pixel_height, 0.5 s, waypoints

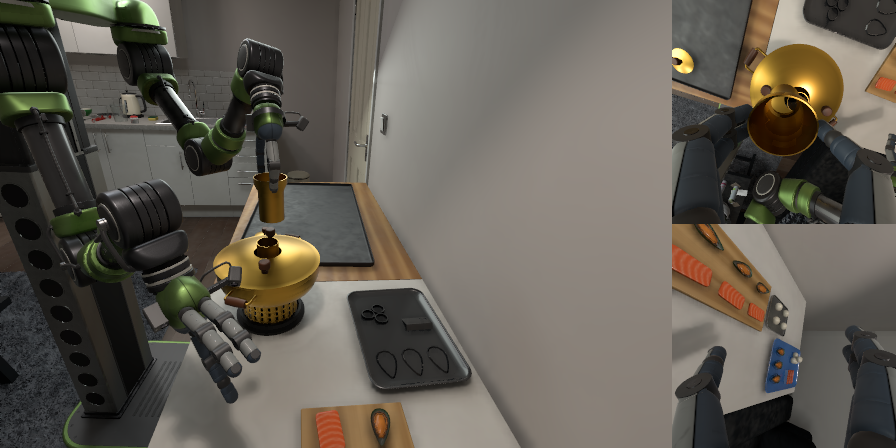R -109 338 279, 67 46 -58, 28 -88 -39, 126, tips 0 -75 146, 12 74 147, -12 74 147. L -132 215 677, -1 100 0, 34 1 -94, 66, tips 0 41 145, 12 -41 147, -12 -42 147. Camera 547, 2 42 91, 100 -4 0

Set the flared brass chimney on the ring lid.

R233375209i500500500m500500500 L264196303499504500485t500483497i500515498m500516498
